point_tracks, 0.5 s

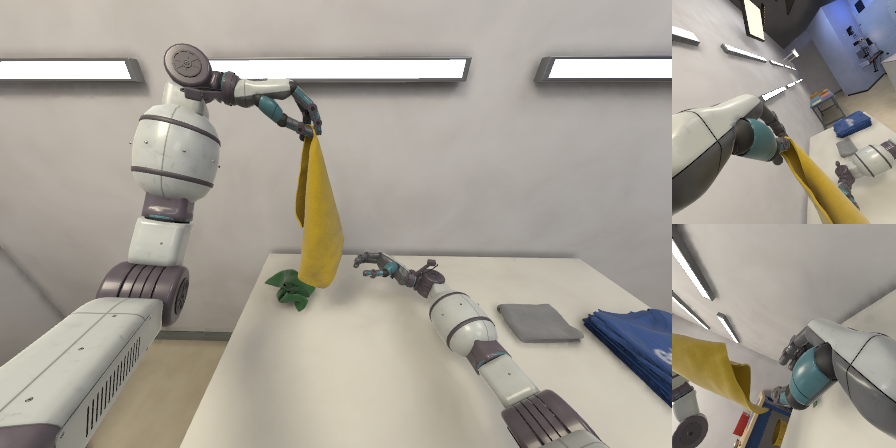R 97 153 798, -91 4 -42, -39 -46 80, 42, tips 21 27 153, 30 89 155, 6 89 155. L -73 -213 538, 56 65 51, -81 56 17, 0, tips 27 -71 148, 29 -87 154, 7 -49 148. Base. Head 0 30. Camera 1525, 0 -87 -50
0: (389.4, 262.1, 0.848)
1: (366.6, 271.5, 0.773)
2: (358.1, 260.9, 0.823)
3: (0.021, 0.027, 0.153)
4: (0.030, 0.089, 0.155)
5: (0.006, 0.089, 0.155)
10: (269.5, 85.8, 0.477)
11: (301.5, 136.8, 0.540)
12: (308.1, 131.6, 0.536)
13: (0.027, -0.071, 0.148)
14: (0.029, -0.087, 0.154)
15: (0.007, -0.049, 0.148)
base: (0.000, 0.000, 0.000)
head: (0.001, 0.522)

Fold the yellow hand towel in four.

0: (386.3, 261.0, 0.858)
1: (364.9, 271.2, 0.778)
2: (355.8, 260.9, 0.826)
5: (0.006, 0.088, 0.155)
10: (271.6, 83.7, 0.484)
11: (301.1, 136.2, 0.535)
12: (307.8, 131.5, 0.528)
13: (0.026, -0.089, 0.137)
14: (0.029, -0.069, 0.149)
head: (0.001, 0.524)
